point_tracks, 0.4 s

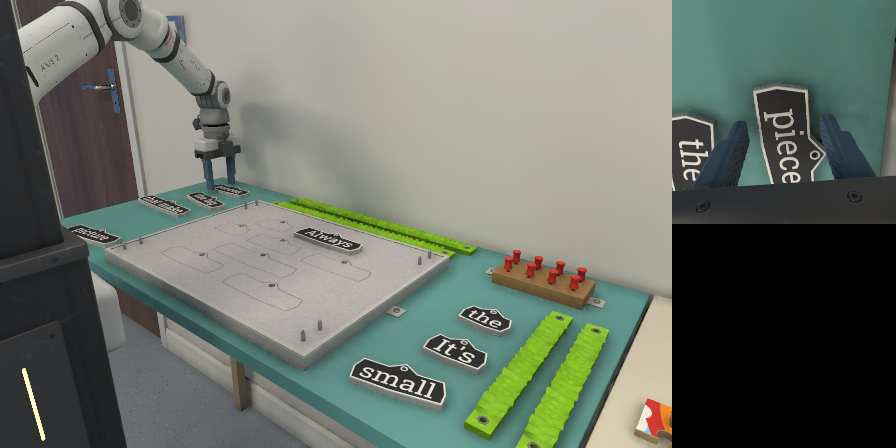R -303 -109 1283, 0 93 36, 65 -28 71, 56. Base. Camera 1183, 0 -93 -36
0: (215.8, 136.1, 1.240)
1: (207.9, 184.7, 1.256)
2: (231.7, 178.4, 1.310)
base: (0.000, 0.000, 0.000)

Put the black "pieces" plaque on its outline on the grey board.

0: (216.1, 139.9, 1.243)
1: (208.2, 188.4, 1.260)
2: (231.9, 181.9, 1.314)
base: (0.000, 0.000, -0.001)
